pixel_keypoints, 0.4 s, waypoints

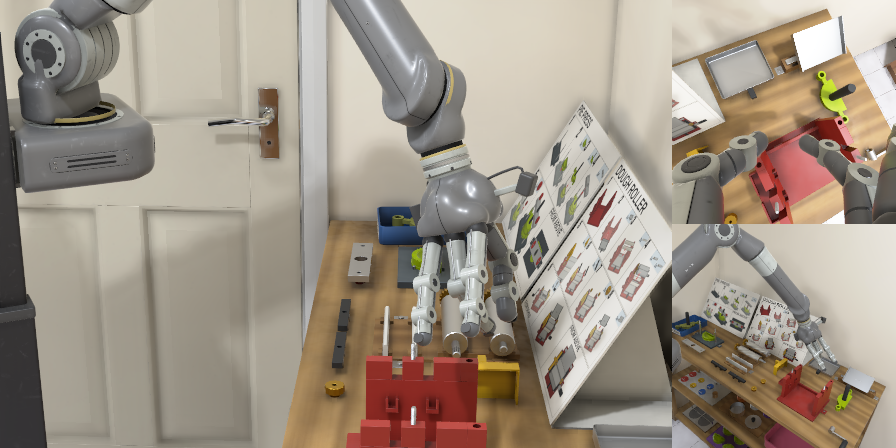R 191 106 1354, 31 95 2, -53 19 -82, 35, tips 0 -31 175, 30 122 160, 0 28 178, -30 124 157. Base. Camera 1551, 0 -95 -32

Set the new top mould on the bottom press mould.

R633530438683669425654688429t500500500i500504496m500500500r500500500 B500500500
